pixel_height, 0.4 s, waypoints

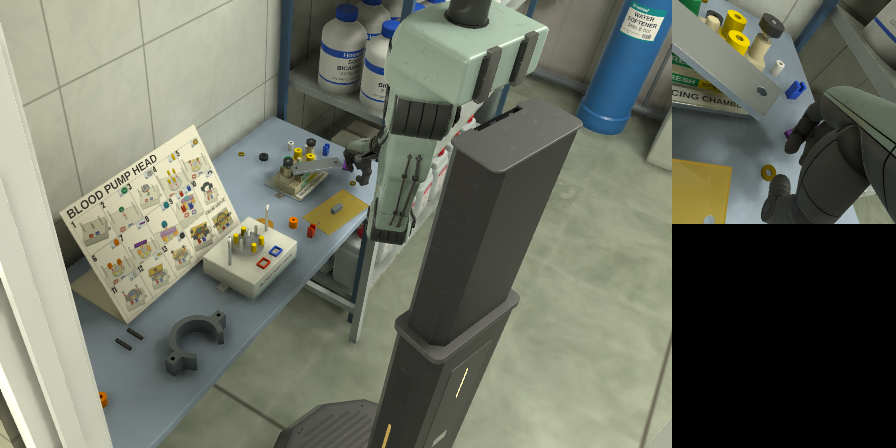R 181 1230 1547, -1 100 2, -44 -2 90, 16, tips 22 31 129, 23 81 130, 8 53 90, -13 48 80. Base. Camera 1257, 7 68 73, 100 -10 0

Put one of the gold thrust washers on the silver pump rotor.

R351183000500500500499t500500499i500500500m500500500r500500500 B500500500
